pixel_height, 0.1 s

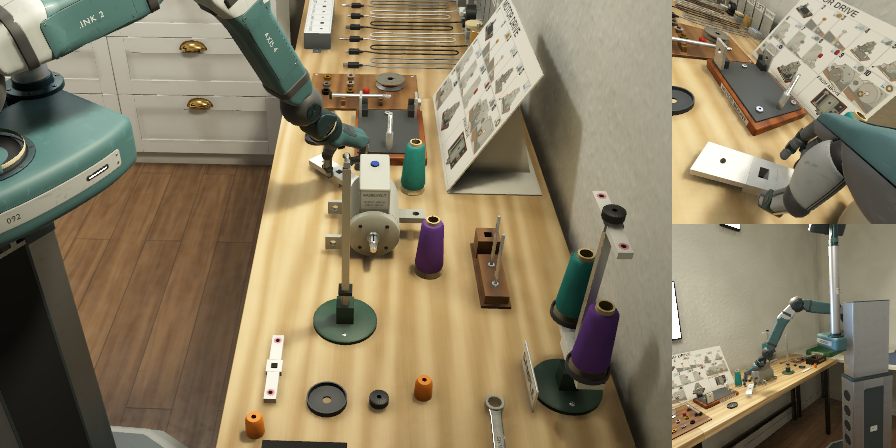R 18 810 1272, -9 98 20, 91 0 41, 30, tips 15 15 124, 16 78 125, 6 43 74. Base. Camera 848, 0 60 80, 100 0 0

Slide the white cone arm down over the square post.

R343174024500499500499t500500500i500500500m500500499 B500500500
